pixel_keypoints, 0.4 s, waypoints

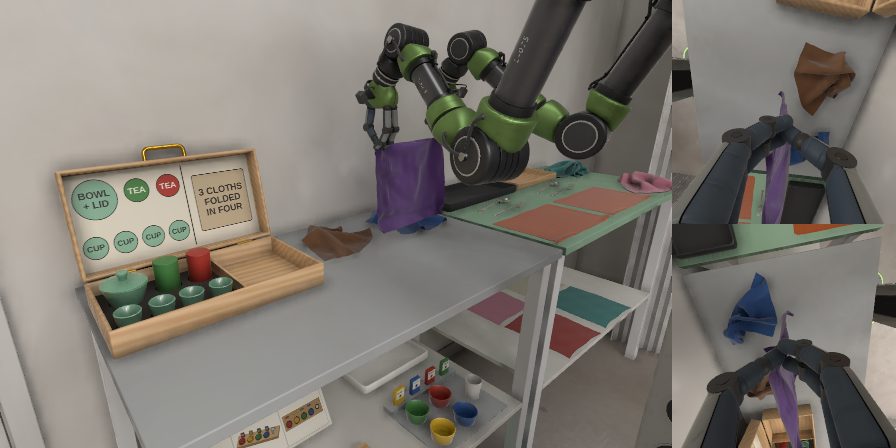R 287 -244 1175, 2 95 32, 56 26 -79, 0, tips 0 -8 144, 12 2 145, -12 4 146. L 108 -197 1045, 1 94 33, -67 -23 70, 0, tips 0 5 144, 12 1 145, -12 -4 146. Base. Camera 1290, -1 -95 -32

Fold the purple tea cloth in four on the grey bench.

R606316523600381522606382522t500521488i500485491m500482491 L547322525542394524548395524t500480488i500515491m500517491 B500500500
